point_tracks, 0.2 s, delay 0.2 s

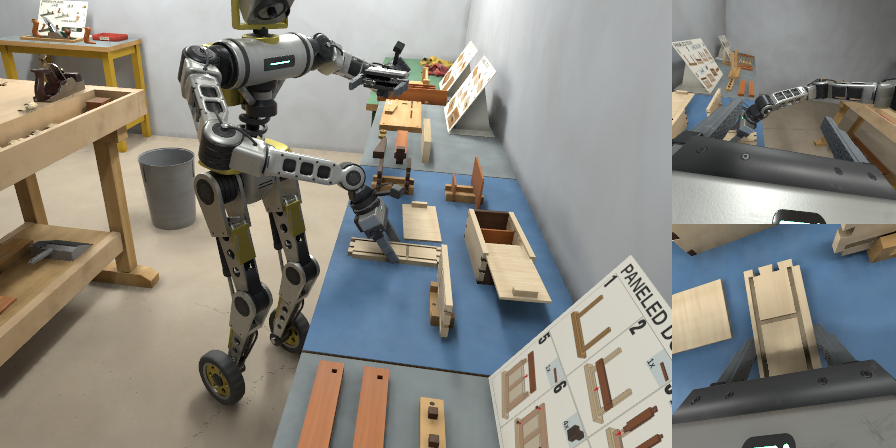R 138 58 1192, 52 80 31, -15 45 -88, 80. L 98 -352 1297, -40 47 -79, -92 -23 32, 110. Base. Camera 611, 4 -89 -46
0: (367.9, 206.8, 1.155)
1: (393.9, 237.4, 1.236)
2: (391.9, 257.9, 1.148)
10: (387.3, 76.6, 1.392)
11: (349.7, 84.0, 1.318)
12: (396.8, 91.4, 1.276)
base: (0.000, 0.000, 0.000)

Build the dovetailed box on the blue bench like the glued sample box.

0: (367.5, 206.7, 1.155)
1: (393.7, 235.9, 1.243)
2: (391.2, 259.6, 1.141)
10: (387.3, 76.6, 1.392)
11: (349.6, 84.0, 1.318)
12: (396.8, 91.3, 1.276)
